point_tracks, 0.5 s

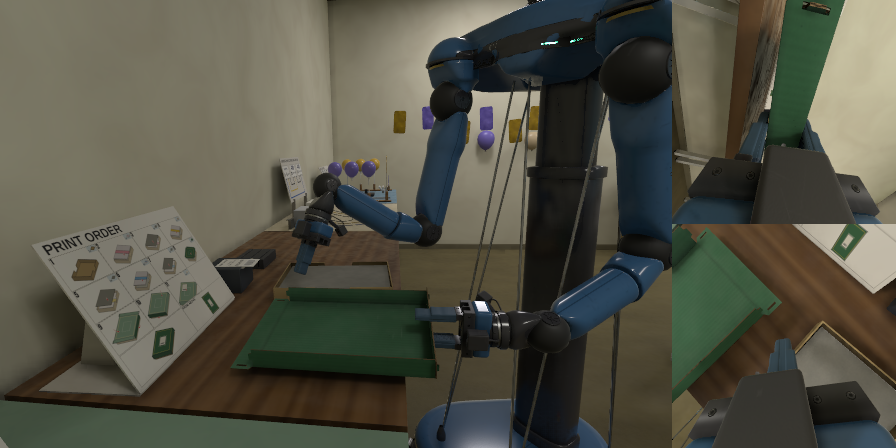R -88 113 940, -29 94 -16, -72 -11 68, 0. L 164 197 716, -99 1 17, -6 -95 -31, 43. Base. Camera 395, -4 -98 -19
0: (314.4, 223.1, 0.960)
1: (302.6, 268.7, 0.933)
2: (297.4, 267.2, 0.947)
10: (485.8, 328.3, 0.696)
11: (420.3, 311.3, 0.707)
12: (419.9, 339.8, 0.726)
base: (0.000, 0.000, 0.000)

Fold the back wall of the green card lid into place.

0: (314.4, 223.1, 0.959)
1: (302.6, 268.7, 0.933)
2: (297.4, 267.2, 0.947)
10: (487.1, 294.6, 0.684)
11: (421.0, 286.6, 0.680)
12: (419.3, 297.4, 0.726)
